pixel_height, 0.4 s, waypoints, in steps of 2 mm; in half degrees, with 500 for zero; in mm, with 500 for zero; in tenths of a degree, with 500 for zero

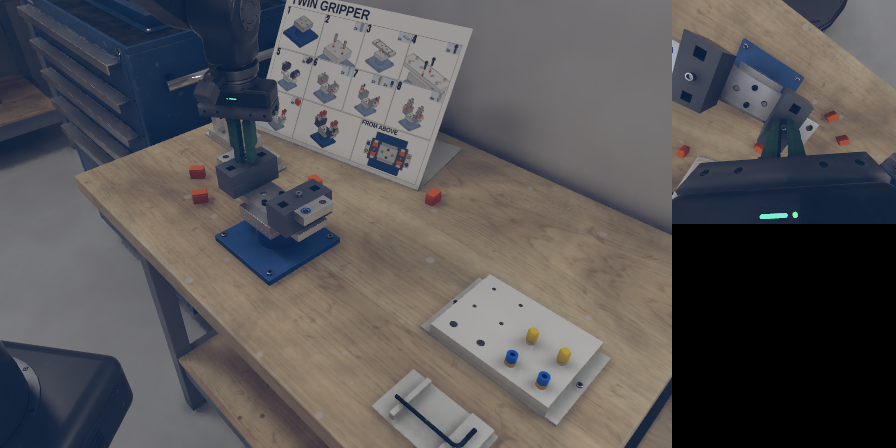R -147 444 729, 0 100 0, -98 0 19, 8. Base. Camera 1386, 0 63 78, 100 1 0

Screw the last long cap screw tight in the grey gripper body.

R244153472500500500515
